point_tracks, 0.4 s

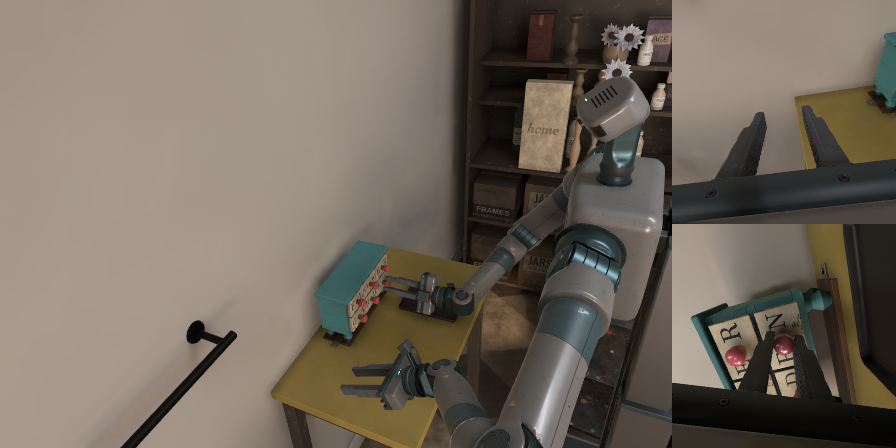R 179 203 1729, -87 -18 46, -9 98 20, 25. L 40 376 1215, -73 20 65, 48 -51 71, 48. Base. Camera 1199, -11 -84 -53
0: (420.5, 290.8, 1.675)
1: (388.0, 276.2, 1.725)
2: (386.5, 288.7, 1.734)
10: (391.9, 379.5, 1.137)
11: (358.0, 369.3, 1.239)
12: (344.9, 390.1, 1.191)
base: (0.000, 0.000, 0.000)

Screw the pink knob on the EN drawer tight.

0: (420.4, 291.0, 1.675)
1: (386.3, 276.7, 1.712)
2: (387.9, 288.2, 1.747)
10: (391.7, 379.4, 1.138)
11: (357.8, 369.3, 1.240)
12: (344.7, 390.1, 1.192)
